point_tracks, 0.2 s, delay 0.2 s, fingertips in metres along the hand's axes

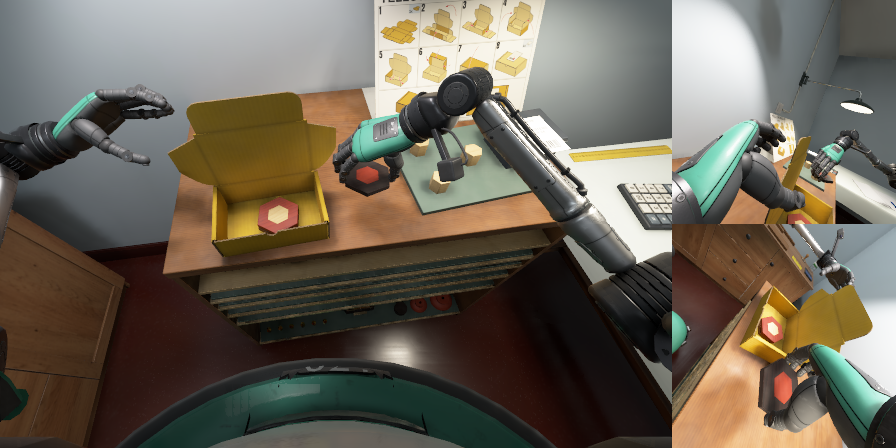R 63 -91 548, 1 35 94, -100 -3 3, 77, tips 15 4 125, 21 96 126, 4 96 125, -13 90 121, -27 93 108. L -299 -149 465, 95 30 11, -29 96 -4, 79, tips 15 0 124, 21 -94 126, 4 -94 125, -13 -95 122, -27 -92 108. Base. Head 0 54. Camera 1359, 0 -54 -84
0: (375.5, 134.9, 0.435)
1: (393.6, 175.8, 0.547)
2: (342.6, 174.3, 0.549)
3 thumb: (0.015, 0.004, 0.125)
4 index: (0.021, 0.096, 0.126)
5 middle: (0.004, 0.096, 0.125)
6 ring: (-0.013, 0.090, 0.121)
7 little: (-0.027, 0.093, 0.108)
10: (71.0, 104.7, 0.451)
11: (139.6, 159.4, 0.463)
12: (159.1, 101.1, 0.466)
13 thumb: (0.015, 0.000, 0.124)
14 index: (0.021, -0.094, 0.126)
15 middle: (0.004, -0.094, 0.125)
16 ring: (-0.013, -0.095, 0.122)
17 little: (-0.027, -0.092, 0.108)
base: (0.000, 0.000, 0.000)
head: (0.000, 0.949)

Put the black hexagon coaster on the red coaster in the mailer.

0: (309.8, 151.9, 0.425)
1: (336.9, 189.1, 0.538)
2: (292.8, 189.5, 0.537)
3 thumb: (0.017, 0.051, 0.116)
4 index: (0.021, 0.069, 0.126)
5 middle: (0.005, 0.079, 0.124)
6 ring: (-0.012, 0.085, 0.122)
10: (70.9, 104.7, 0.451)
11: (139.4, 159.5, 0.463)
12: (159.0, 101.0, 0.466)
13 thumb: (0.015, 0.001, 0.124)
15 middle: (0.004, -0.095, 0.125)
17 little: (-0.028, -0.095, 0.107)
